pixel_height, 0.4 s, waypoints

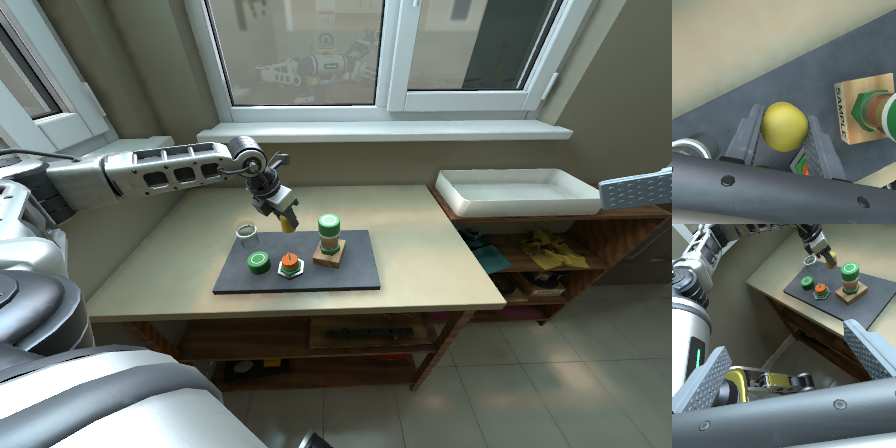R 170 71 89, -74 52 42, 58 19 79, 110. L -127 364 467, 20 94 28, 80 1 -60, 38. Camera 469, 0 63 78, 100 0 0

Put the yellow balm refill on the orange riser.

L286227123499470500499
